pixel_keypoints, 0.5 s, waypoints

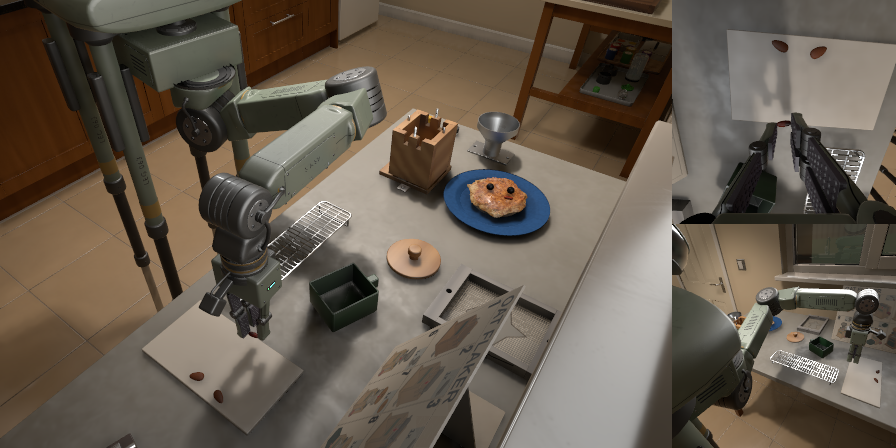R -127 160 782, -1 74 67, -85 -36 39, 17. Base. Camera 711, 1 -74 -67

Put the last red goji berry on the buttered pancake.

R511459566518547563500537558
